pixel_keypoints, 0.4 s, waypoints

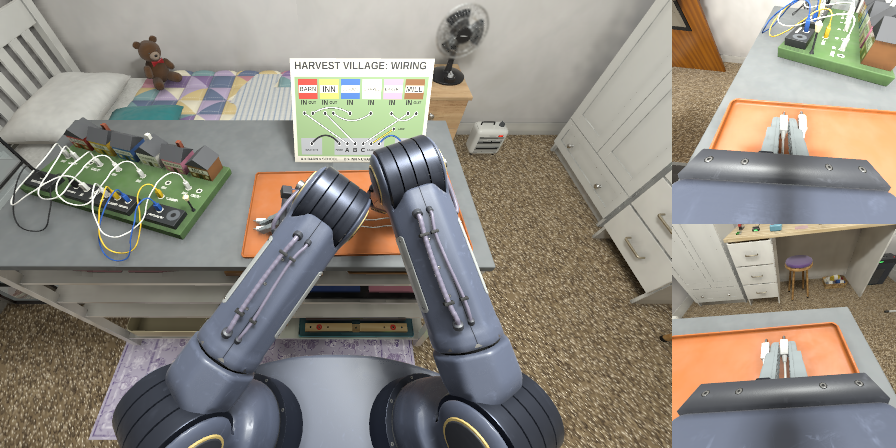R 306 -4 838, 85 28 43, 3 81 -58, 12. L -195 7 830, -86 32 40, -3 -81 59, 11. Base. Head 0 54. Camera 697, 0 -58 -81

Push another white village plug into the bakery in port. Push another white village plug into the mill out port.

R577472486609488483610496491 L463476484428494482428503489
